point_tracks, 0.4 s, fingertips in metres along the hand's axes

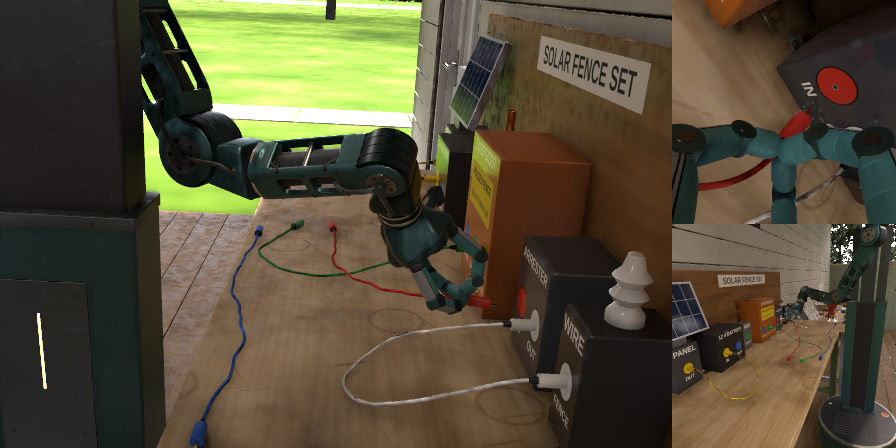R 177 101 965, 62 75 23, 37 -2 -93, 1, tips 0 -11 137, 4 2 134, -10 6 137. Base. Camera 469, 5 -95 -32
0: (413.3, 231.7, 0.937)
1: (462.0, 297.3, 0.975)
2: (470.4, 298.5, 0.956)
3 thumb: (0.000, -0.011, 0.137)
4 index: (0.004, 0.002, 0.134)
5 middle: (-0.010, 0.006, 0.137)
base: (0.000, 0.000, 0.000)

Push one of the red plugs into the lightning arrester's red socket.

0: (417.7, 240.3, 0.941)
1: (475.8, 298.4, 0.975)
2: (483.4, 298.9, 0.956)
3 thumb: (0.000, 0.002, 0.128)
4 index: (-0.008, -0.005, 0.124)
5 middle: (0.006, -0.003, 0.124)
